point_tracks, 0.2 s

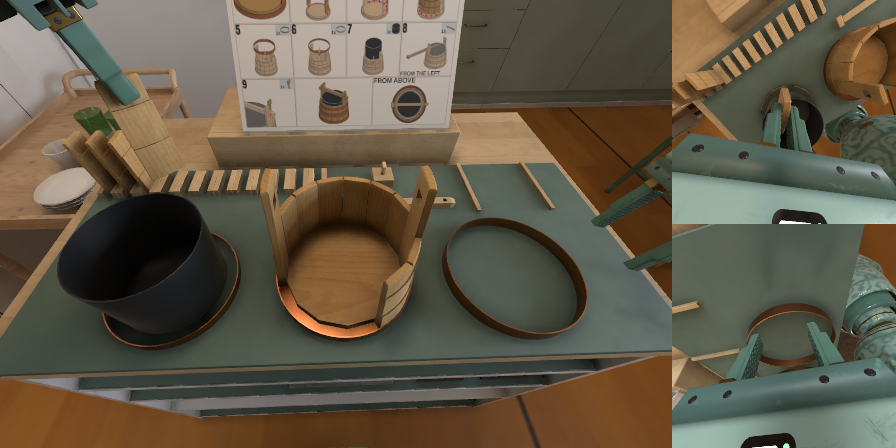R 385 21 377, -33 60 73, 4 78 -62, 60. L -227 -143 293, 13 53 84, 72 53 -45, 9. Base. Camera 412, 0 -62 -78
0: (745.7, 174.4, 0.290)
1: (602.0, 216.0, 0.402)
2: (642.0, 264.6, 0.352)
10: (-18.4, -77.5, 0.192)
11: (124.0, 90.6, 0.286)
12: (113.5, 81.9, 0.299)
base: (0.000, 0.000, 0.000)

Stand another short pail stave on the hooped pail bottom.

0: (745.4, 174.3, 0.290)
1: (601.8, 215.9, 0.402)
2: (641.7, 264.5, 0.353)
10: (-21.9, -66.1, 0.162)
11: (135.6, 119.7, 0.253)
12: (133.0, 110.3, 0.265)
